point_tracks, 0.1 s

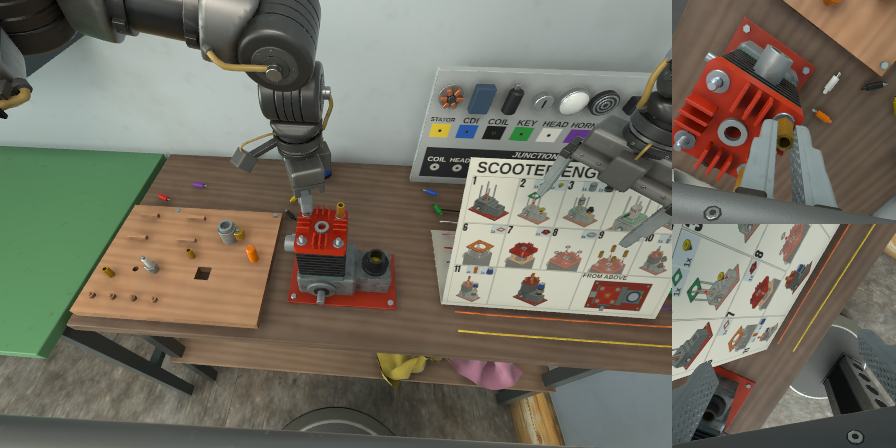R 358 -19 445, 0 61 79, 62 62 -48, 110. L -55 -40 555, -1 61 79, -29 -76 58, 12. Base. Camera 607, 0 -61 -79
0: (652.3, 141.1, 0.350)
1: (542.2, 184.3, 0.476)
2: (633.8, 239.1, 0.414)
10: (298.4, 146.7, 0.460)
11: (302.3, 194.5, 0.564)
12: (306.5, 207.4, 0.545)
base: (0.000, 0.000, 0.000)

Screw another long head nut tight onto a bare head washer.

0: (652.1, 141.1, 0.350)
1: (542.1, 184.2, 0.476)
2: (633.6, 239.1, 0.414)
10: (298.2, 147.7, 0.461)
11: (302.8, 197.4, 0.562)
12: (305.5, 205.6, 0.550)
